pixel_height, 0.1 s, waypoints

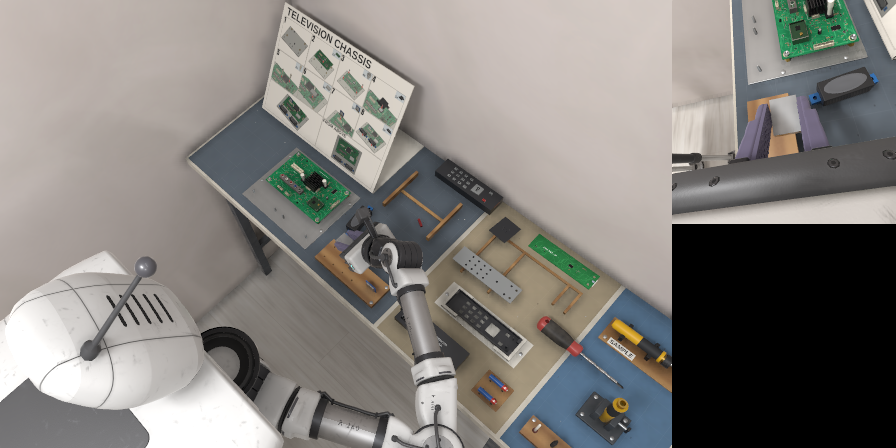R -100 1210 632, -54 65 53, 71 0 71, 28. Base. Camera 1282, -9 87 49, 99 10 0

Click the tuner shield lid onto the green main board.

R326213085500500500472 B500501500
